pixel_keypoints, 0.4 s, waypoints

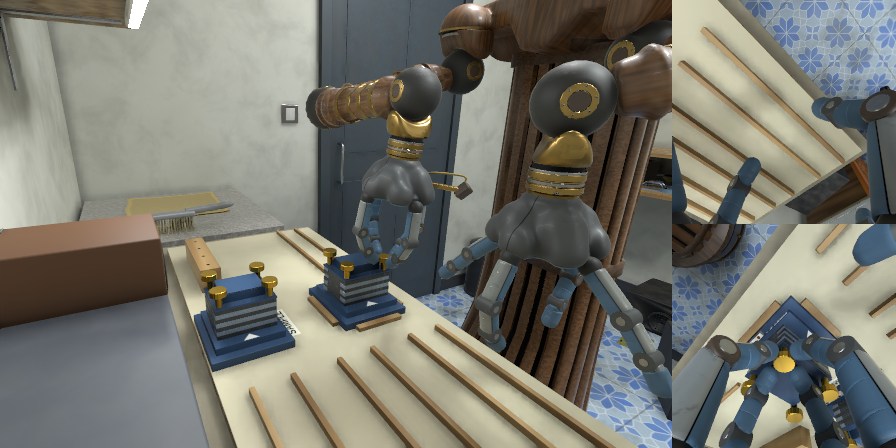R 90 54 703, -13 93 33, -88 4 -46, 25, tips 0 -22 179, 23 0 179, 0 23 179, -23 0 180. L 250 135 500, -2 95 31, 87 -13 47, 88, tips 0 54 179, 146 0 158, 0 -54 179, -146 0 157. Camera 391, 2 -95 -31

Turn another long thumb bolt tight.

R559451502553544491541544511t500516490i476500487m500476486r522500487 L704524499711635498661666502t500500500i501500500m500500500r500500501
